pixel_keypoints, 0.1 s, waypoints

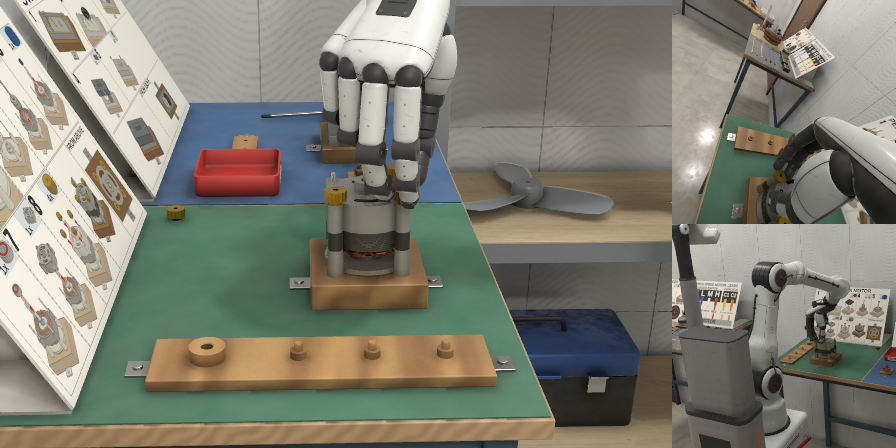R 69 -47 938, 0 92 39, -42 35 -83, 29, tips 22 42 177, 35 94 179, 9 92 179, -14 57 94, -30 56 84. Camera 450, 0 -92 -39

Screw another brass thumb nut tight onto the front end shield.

R559241506564411504547432508t500500500i498496499m499494498r500500499l500500499
